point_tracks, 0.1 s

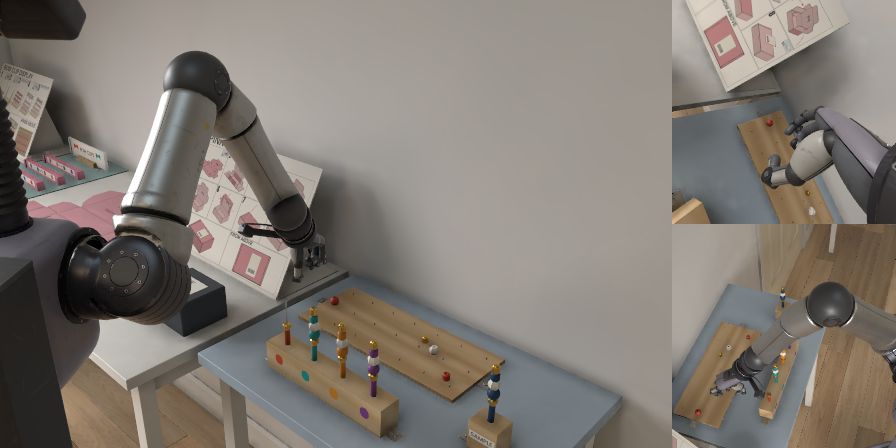R -57 99 1322, 1 92 40, 39 -37 84, 22, tips 14 15 90, 14 63 91, 5 36 62, -8 34 55. Base. Camera 764, -1 -91 -41
0: (303.7, 217.1, 1.273)
1: (300.7, 279.5, 1.304)
2: (309.9, 270.0, 1.339)
3: (0.014, 0.015, 0.090)
4: (0.014, 0.063, 0.091)
5: (0.005, 0.036, 0.062)
6: (-0.008, 0.034, 0.055)
base: (0.000, 0.000, 0.000)

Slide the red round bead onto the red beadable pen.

0: (316.7, 225.4, 1.342)
1: (313.7, 284.3, 1.374)
2: (322.1, 275.0, 1.409)
3: (0.013, 0.016, 0.090)
4: (0.013, 0.063, 0.091)
